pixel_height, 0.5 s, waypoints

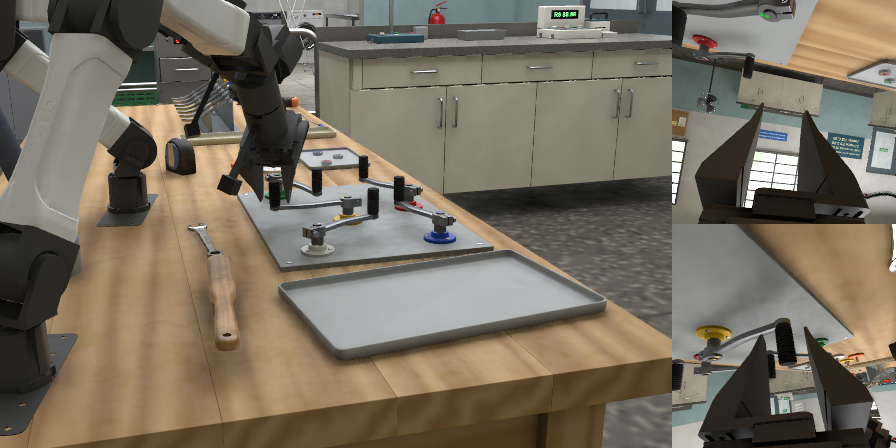R -96 292 1131, 12 83 55, -97 -1 23, 40. L -108 214 1335, 79 57 23, -28 0 96, 40. Camera 349, 0 29 96, 100 1 0

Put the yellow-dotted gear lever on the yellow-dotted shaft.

R271179080499500500500 L273120135500500500500
